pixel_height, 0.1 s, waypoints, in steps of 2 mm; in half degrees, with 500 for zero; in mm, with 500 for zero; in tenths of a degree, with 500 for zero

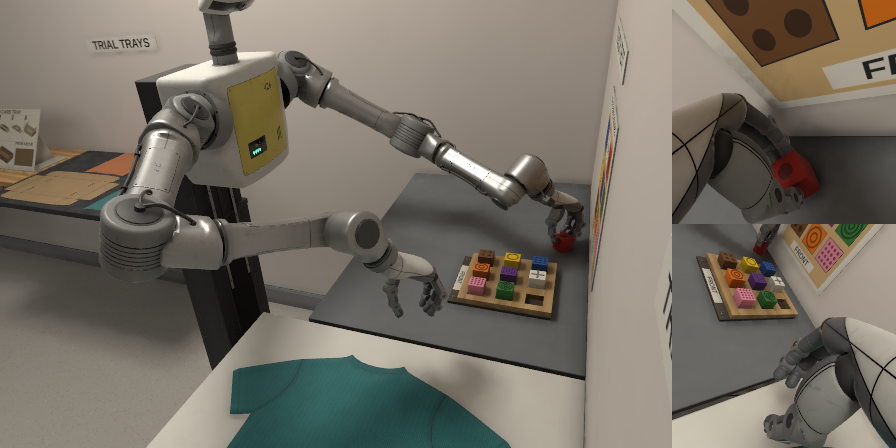R 83 616 785, -2 100 1, 96 1 27, 38, tips 14 24 134, 25 78 136, 7 78 136, -11 79 131. L 528 708 1141, 3 100 0, -97 3 -24, 31, tips 15 -27 134, 25 -74 135, 7 -74 136, -11 -68 131. Base. Camera 1528, -5 47 88, 99 11 0

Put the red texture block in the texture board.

R411305456500500499500t500500500i499500500m500501500r500500500 L564222430500500500486t502479494i499513497m500507497r500499500 B501500500
